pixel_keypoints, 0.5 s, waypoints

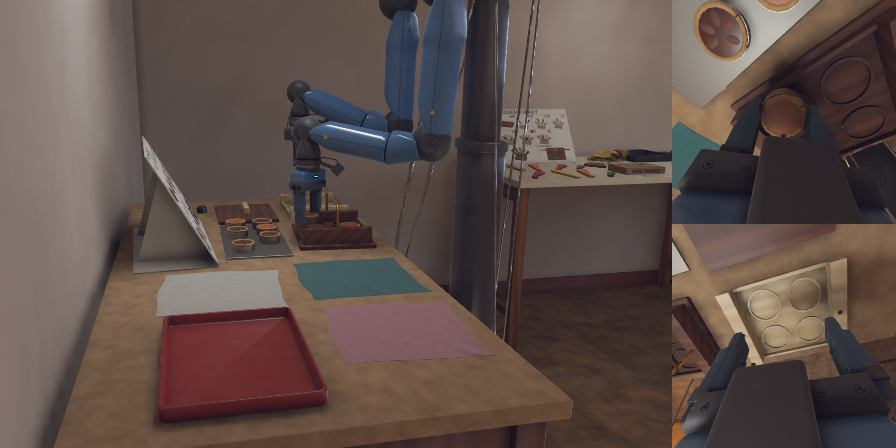R -116 -187 2023, -1 97 24, -14 -24 96, 94. L -75 -22 1703, -1 97 24, 59 -18 79, 52. Base. Camera 460, 1 -97 -24

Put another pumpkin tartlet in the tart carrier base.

R462353500 L482427504488490502474497505 B500500500
